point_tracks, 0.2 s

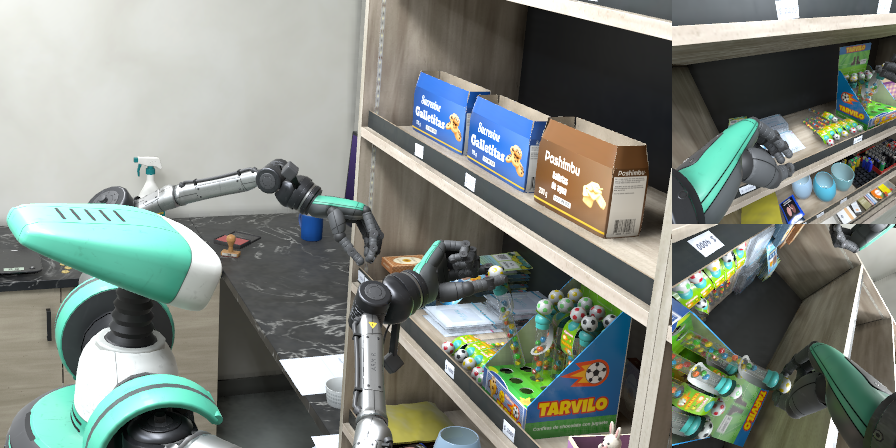R 240 76 1591, 100 -9 -1, -2 -38 93, 8, tips 15 31 124, 16 64 125, 6 43 68, -10 42 60, -21 41 54. L 51 58 1895, 33 93 -19, -94 31 -13, 5, tips 15 -37 125, 21 -57 125, 4 -57 125, -13 -57 122, -28 -60 109. Base. Camera 745, 5 -95 -30
0: (415.3, 280.8, 1.592)
1: (496.8, 277.9, 1.578)
2: (493.7, 270.0, 1.604)
3: (0.015, 0.031, 0.124)
4: (0.016, 0.064, 0.125)
5: (0.006, 0.043, 0.068)
6: (-0.010, 0.042, 0.060)
7: (-0.021, 0.041, 0.054)
10: (341.5, 193.3, 1.918)
11: (356.9, 257.5, 1.893)
12: (370.2, 253.1, 1.897)
13: (0.015, -0.037, 0.125)
14: (0.021, -0.057, 0.125)
15: (0.004, -0.057, 0.125)
16: (-0.013, -0.057, 0.122)
17: (-0.028, -0.060, 0.109)
base: (0.000, 0.000, 0.000)

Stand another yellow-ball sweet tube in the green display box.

0: (416.0, 284.1, 1.594)
1: (497.0, 280.0, 1.584)
2: (494.8, 274.4, 1.602)
3: (0.015, 0.034, 0.123)
4: (0.016, 0.060, 0.125)
5: (0.006, 0.044, 0.067)
10: (341.4, 193.3, 1.918)
11: (356.8, 257.5, 1.893)
12: (370.2, 253.1, 1.897)
13: (0.015, -0.037, 0.124)
17: (-0.028, -0.059, 0.109)
